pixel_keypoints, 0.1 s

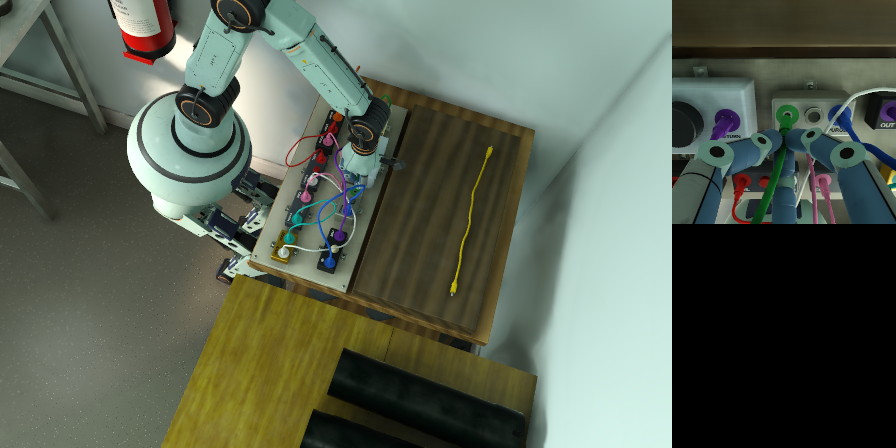R 53 -114 1501, -7 42 90, -75 58 -33, 4, tips 0 -11 147, 9 5 147, -7 4 147. Base. Camera 2196, 8 -42 -90

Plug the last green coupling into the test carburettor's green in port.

R524394504522429503517434504t500501499i498499499m501500500 B500500500
